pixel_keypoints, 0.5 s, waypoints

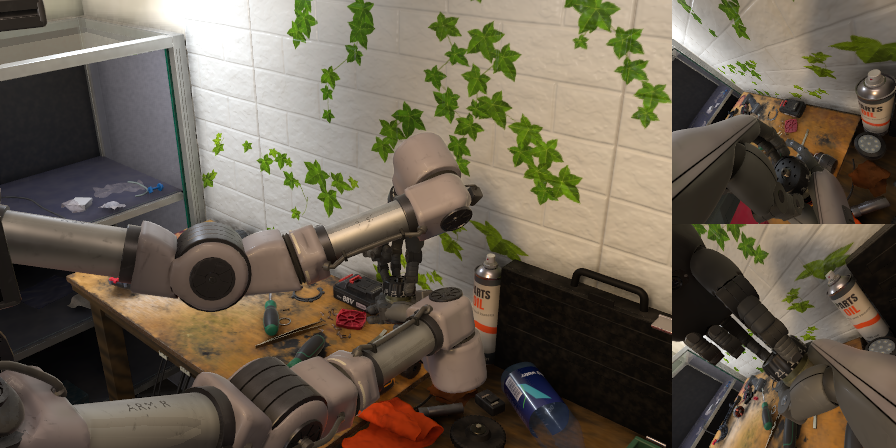R 53 131 1147, -84 -6 55, 54 -23 81, 3, tips 28 65 99, 26 108 122, 5 57 121, -11 54 122, -40 102 103. L 99 85 1114, -1 97 25, 32 24 -92, 50, tips 15 -14 124, 23 -79 125, 5 -79 125, -11 -40 66, -27 -38 59. Base. Camera 1462, -3 -90 -43

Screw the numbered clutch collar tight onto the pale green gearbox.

R600634500530623501535617498t500519474i500499501m500493497r500500500l500499501 L565469499563589507563574492t502468492i499516497m500516496r500500498l500500498 B500500500
